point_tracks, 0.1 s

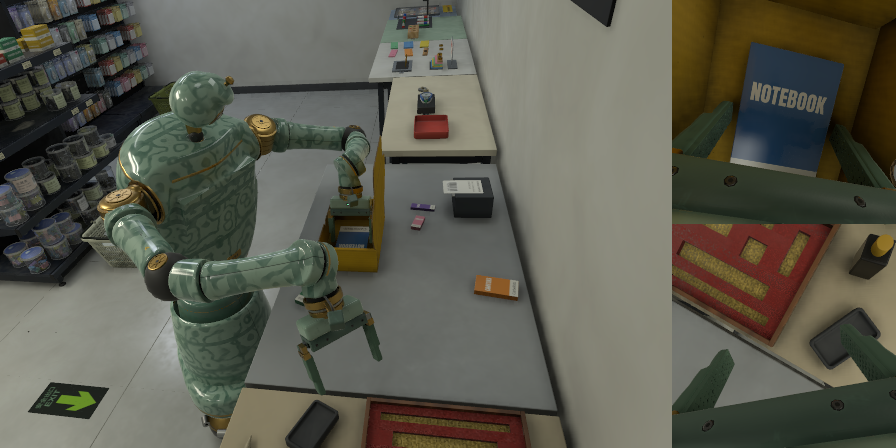R 23 260 813, 31 93 21, -85 37 -38, 110. L 46 40 1311, 4 95 30, -98 -1 19, 103. Base. Camera 805, -9 -82 -57
0: (326.5, 308.9, 0.788)
1: (377.1, 351.1, 0.838)
2: (316.2, 387.1, 0.788)
10: (349.7, 196.4, 1.275)
11: (330.3, 236.5, 1.322)
12: (372.4, 237.3, 1.299)
base: (0.000, 0.000, 0.000)

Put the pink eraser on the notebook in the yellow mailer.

0: (326.6, 309.0, 0.788)
1: (377.3, 351.2, 0.838)
2: (316.4, 387.1, 0.788)
10: (349.6, 193.8, 1.270)
11: (330.2, 234.2, 1.317)
12: (372.5, 235.0, 1.294)
